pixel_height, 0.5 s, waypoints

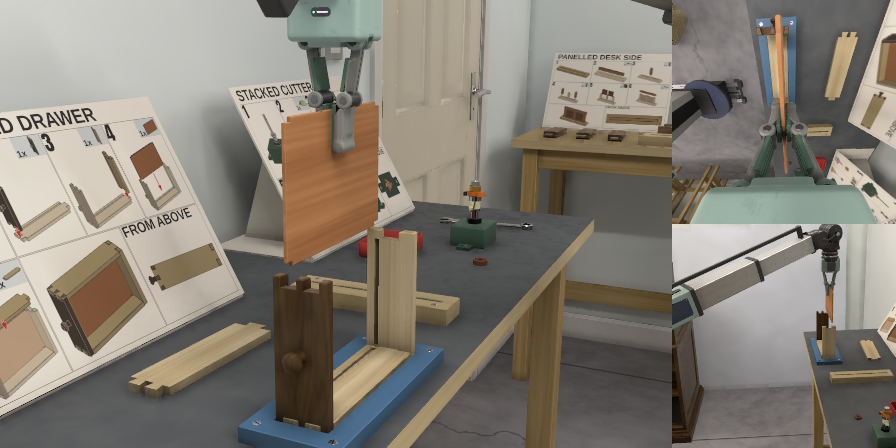R -1 95 743, 0 100 0, -89 0 46, 3. Camera 354, 0 23 97, 100 0 0

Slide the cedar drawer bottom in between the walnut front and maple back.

R336154241500500500497
